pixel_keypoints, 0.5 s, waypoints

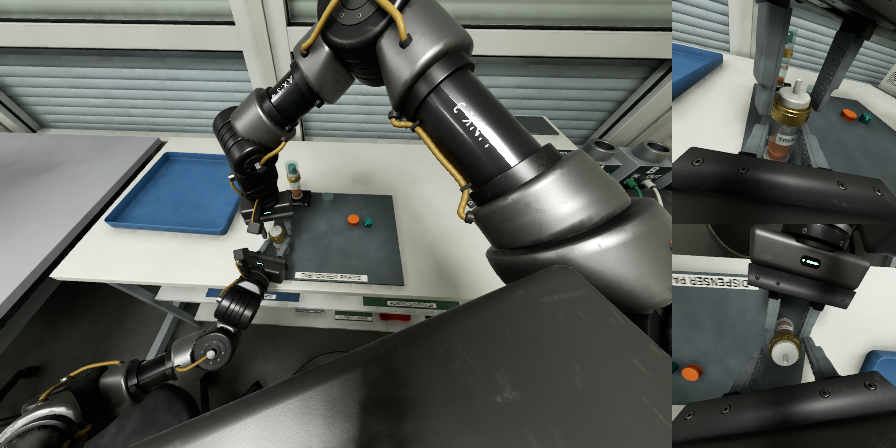R -158 20 595, 0 60 80, -97 18 -13, 53. L -158 46 631, 23 -63 74, 97 18 -15, 36. Head -20 53. Camera 1390, 0 -60 -80

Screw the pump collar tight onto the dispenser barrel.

R429464500451508496429511504 L423573501447524505440522497 E501500
